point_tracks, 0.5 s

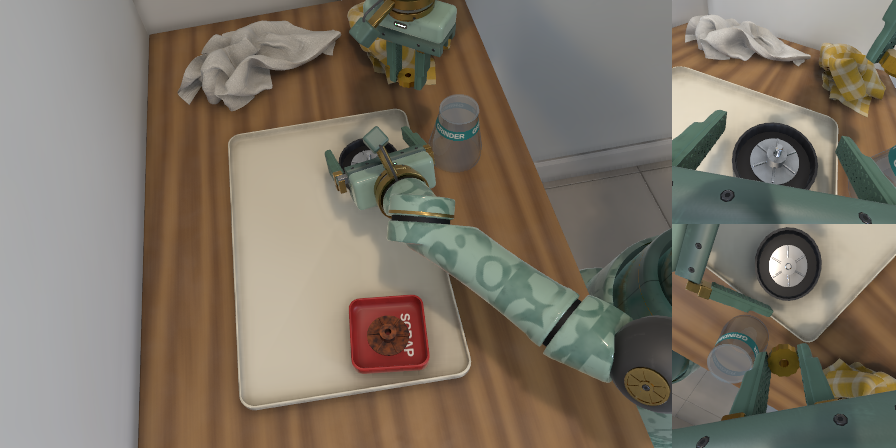R 102 -211 850, 9 53 84, -86 -39 33, 28. L 49 -114 887, -25 -52 81, 95 -31 9, 110. Base. Camera 766, -9 -53 -84
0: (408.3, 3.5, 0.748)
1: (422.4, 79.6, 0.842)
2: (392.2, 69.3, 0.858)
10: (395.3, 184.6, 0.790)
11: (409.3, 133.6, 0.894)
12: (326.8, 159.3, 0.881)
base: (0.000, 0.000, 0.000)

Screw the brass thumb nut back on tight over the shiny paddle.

0: (375.1, 53.0, 0.763)
1: (384.0, 119.1, 0.861)
2: (371.8, 114.5, 0.868)
10: (395.4, 199.1, 0.818)
11: (409.1, 147.4, 0.922)
12: (329.0, 172.8, 0.910)
